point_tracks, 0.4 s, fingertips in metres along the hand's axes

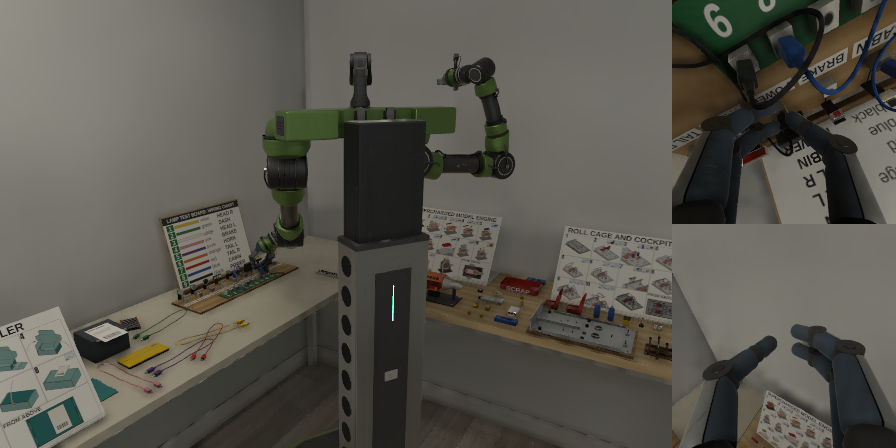R 446 -552 1962, 7 -13 99, 99 -7 -8, 15, tips 0 -16 145, 12 16 147, -12 15 147. L -352 185 2229, -44 80 40, -82 -19 -54, 6, tips 0 10 146, 12 -17 146, -12 -9 144. Base. Camera 804, -1 -97 -26
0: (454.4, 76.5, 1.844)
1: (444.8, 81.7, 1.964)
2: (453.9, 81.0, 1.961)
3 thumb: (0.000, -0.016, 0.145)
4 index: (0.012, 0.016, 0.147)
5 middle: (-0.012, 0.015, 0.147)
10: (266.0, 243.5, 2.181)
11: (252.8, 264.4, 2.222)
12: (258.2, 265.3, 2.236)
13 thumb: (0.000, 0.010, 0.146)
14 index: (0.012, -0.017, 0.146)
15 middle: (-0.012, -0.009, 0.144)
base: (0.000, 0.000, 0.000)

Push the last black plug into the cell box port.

0: (454.5, 76.5, 1.843)
1: (444.9, 81.8, 1.964)
2: (453.9, 81.0, 1.961)
10: (266.0, 243.3, 2.181)
11: (252.4, 264.2, 2.221)
12: (258.5, 265.1, 2.237)
13 thumb: (0.000, 0.012, 0.146)
14 index: (0.012, -0.020, 0.146)
15 middle: (-0.012, -0.011, 0.144)
